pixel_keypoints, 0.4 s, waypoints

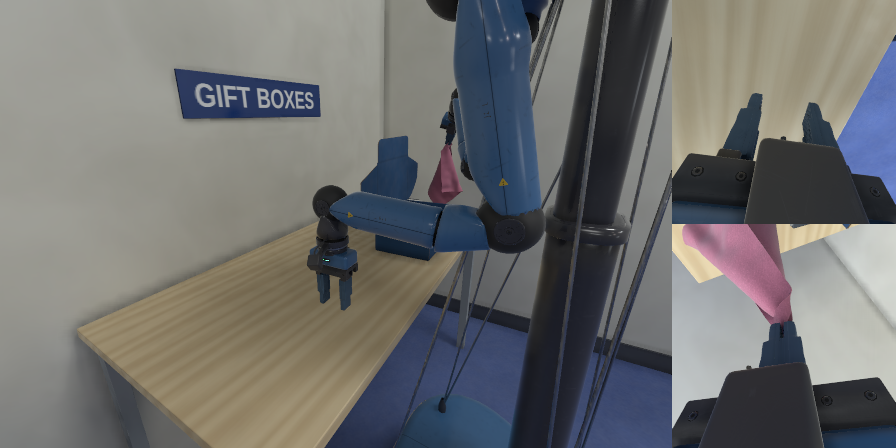R 483 -356 1333, 9 50 86, -86 -40 32, 2. L -2 170 705, 4 95 31, 84 14 -53, 45. Base. Camera 471, -4 -95 -31

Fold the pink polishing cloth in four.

R619321479616355486608350487 L496538499510617500486605500 B500500500
